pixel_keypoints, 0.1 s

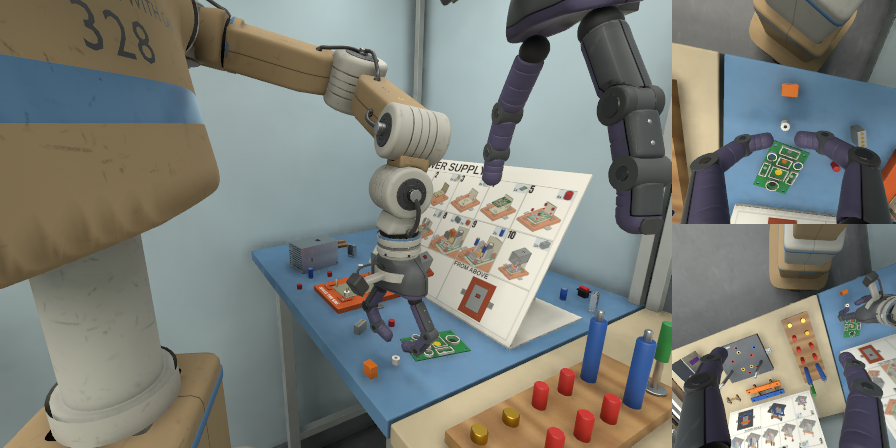R 143 -29 243, 3 96 27, -6 -27 96, 126, tips 0 -74 146, 0 74 147. L 91 182 529, 3 96 27, -64 -19 75, 21, tips 0 19 130, 0 -19 131. Base. Camera 350, -3 -96 -27

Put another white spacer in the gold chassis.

R732142501798470500655417500 L561572503548673506571693499t500501500i500500500 B500500500
